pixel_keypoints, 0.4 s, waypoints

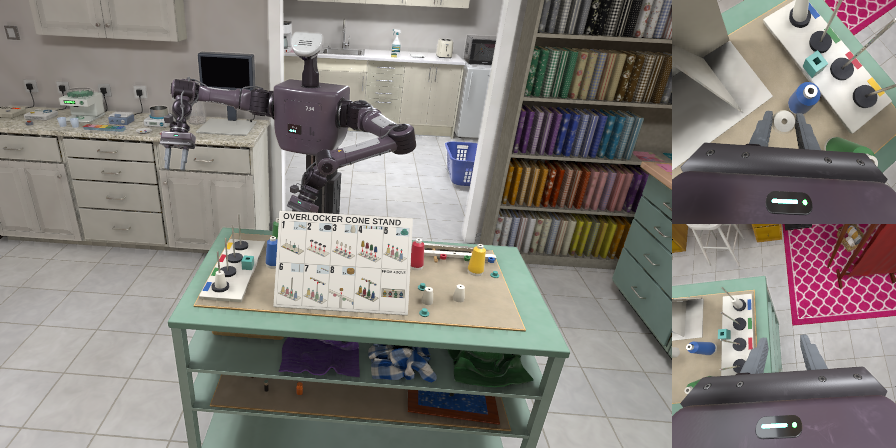R -571 -204 1746, -8 99 -13, -100 -7 5, 46. L -159 25 1795, -41 91 5, -71 -35 62, 32. Base. Camera 1808, 4 -89 -46

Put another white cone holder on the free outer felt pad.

R343364500 L442429492424467502427475502 B500500500
